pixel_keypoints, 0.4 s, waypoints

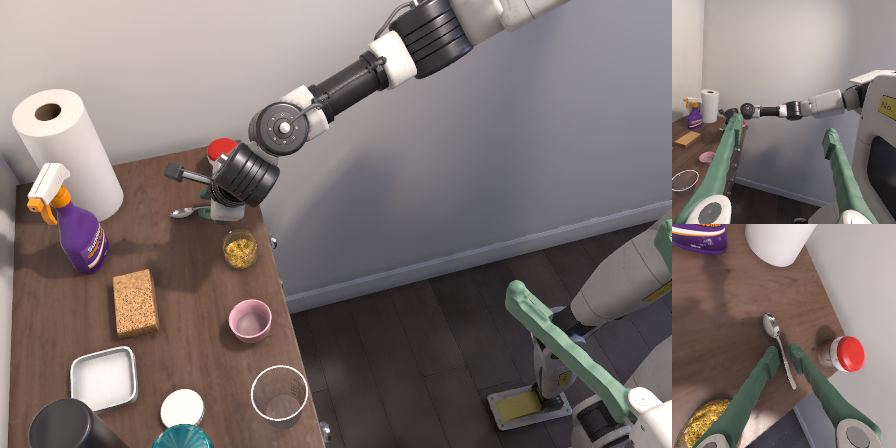R -234 -38 1113, -41 14 90, 2 -99 16, 16. L 213 38 497, -32 -72 62, 93 -35 8, 124. Camera 905, 0 -60 -80

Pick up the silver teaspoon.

R394412510375474493373449500 L853761500
